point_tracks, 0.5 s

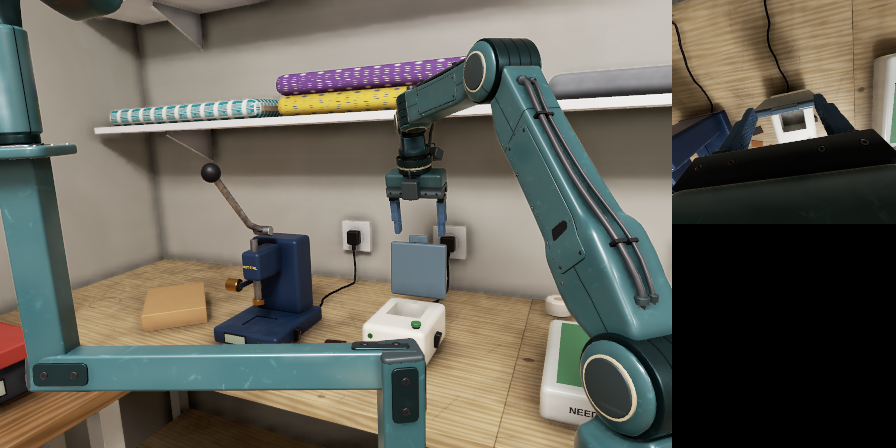R 170 9 970, 14 92 37, 89 5 -45, 80. Camera 1288, -4 -98 -20
0: (414.2, 170.6, 0.926)
1: (395.2, 226.0, 0.993)
2: (442.9, 228.6, 0.948)

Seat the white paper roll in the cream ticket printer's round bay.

0: (447.4, 168.2, 0.928)
1: (429.3, 220.8, 1.006)
2: (477.3, 223.7, 0.956)
